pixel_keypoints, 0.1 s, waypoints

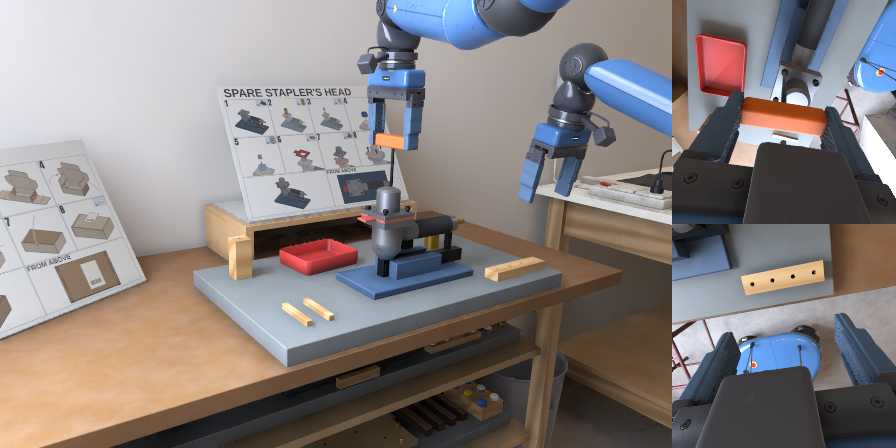R 379 -59 1058, -13 90 42, 83 -13 54, 94. L 102 -149 1044, -2 96 27, 64 22 -73, 75. Base. Camera 419, 2 -96 -27

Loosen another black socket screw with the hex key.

R725354502685454501726445500 L558272500579377527533373475
